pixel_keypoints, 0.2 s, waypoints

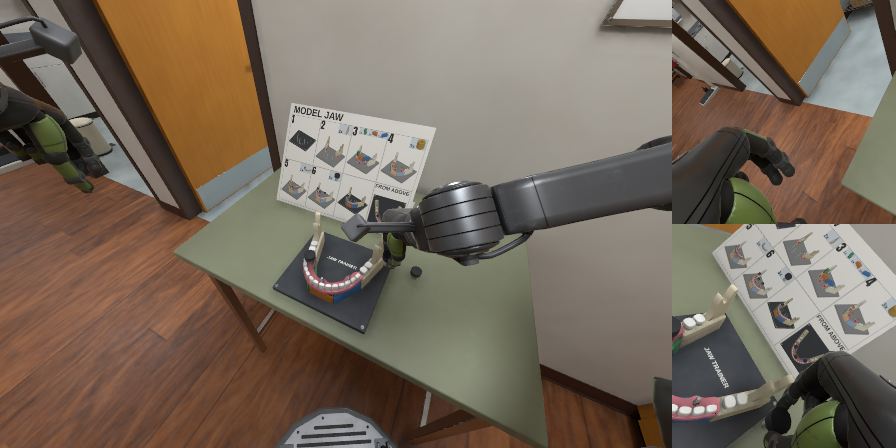R 103 60 449, 0 70 71, -5 -71 70, 10, tips 15 30 124, 16 65 126, 6 45 63, -10 42 56, -22 41 51. L -388 -76 362, -1 71 71, 54 60 -59, 40, tips 15 -19 125, 24 -74 126, 6 -74 125, -10 -40 66, -22 -39 59. Base. Head -3 44. Camera 1355, 0 -72 -70

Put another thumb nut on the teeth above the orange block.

R523472466519551478518539463t503514496i502486496m500500500r501499501l500500500 L175297503248440502252412502t500500500i500500500m500499501r500500500l500500500 B500500500 E503500
